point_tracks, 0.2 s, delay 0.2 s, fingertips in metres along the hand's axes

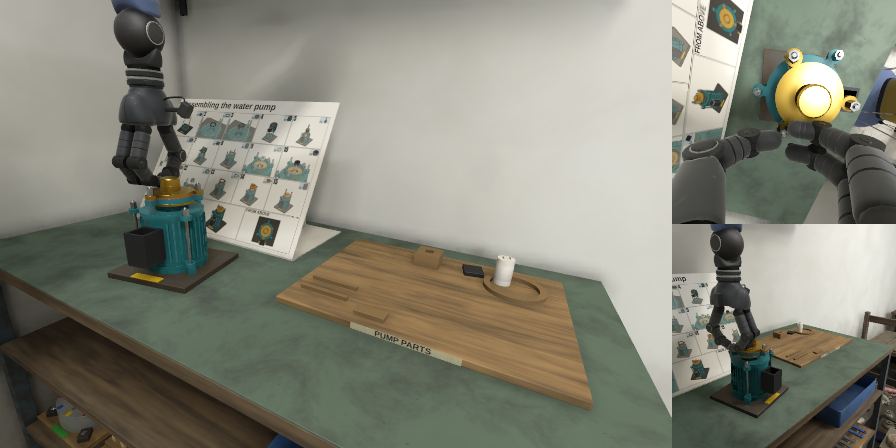R -351 -79 663, -4 95 31, -23 29 -93, 5, tips 0 -15 159, 15 13 160, -15 12 160. Base. Camera 303, 4 -95 -30
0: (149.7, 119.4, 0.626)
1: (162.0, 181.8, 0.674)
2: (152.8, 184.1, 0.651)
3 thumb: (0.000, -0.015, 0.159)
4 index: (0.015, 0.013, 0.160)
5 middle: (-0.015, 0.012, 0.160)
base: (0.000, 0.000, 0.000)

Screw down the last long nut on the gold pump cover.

0: (150.7, 119.0, 0.627)
1: (162.5, 181.7, 0.672)
2: (153.9, 183.3, 0.655)
3 thumb: (0.000, -0.010, 0.156)
4 index: (0.015, 0.008, 0.158)
5 middle: (-0.015, 0.008, 0.158)
